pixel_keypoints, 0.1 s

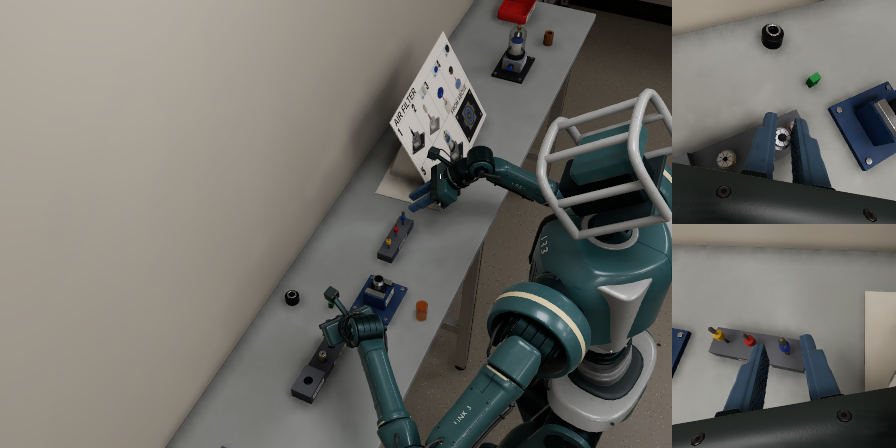R 198 -57 2002, -70 44 57, 8 -74 67, 30. L -1 219 1777, -29 4 96, 89 -37 28, 15. Base. Camera 1549, -5 -68 -74

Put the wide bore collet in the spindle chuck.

R614432500 L527628499518619499510623502 B500500500
